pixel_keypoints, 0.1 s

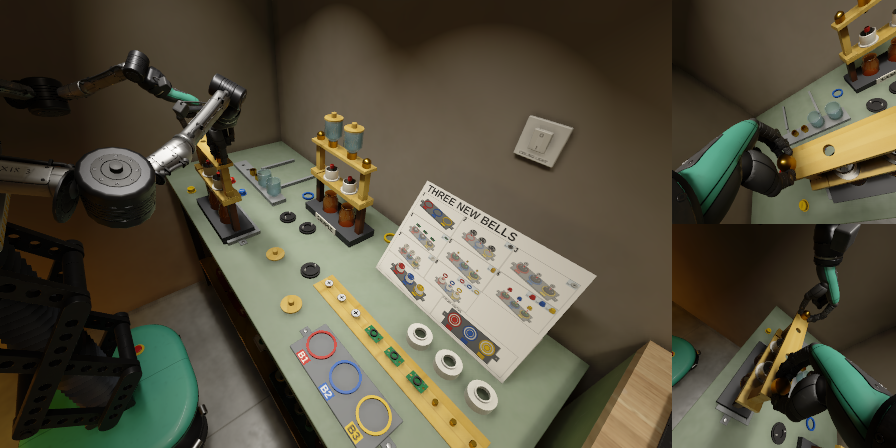R -320 -186 841, -4 78 62, -60 -51 61, 21, tips 15 28 124, 24 64 126, 6 64 125, -10 40 66, -21 39 60. L -458 -307 980, -4 77 63, -66 45 -60, 20, tips 14 -30 124, 24 -63 125, 6 -66 125, -10 -40 64, -22 -39 58. Base. Camera 1443, 4 -78 -62

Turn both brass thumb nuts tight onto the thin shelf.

R376334500387401506384396495t501511497i499495499m500496498r500500497l501500497 L349300500355359505363356494t502487496i499506498m499505498r500500497l501499497 B500500500
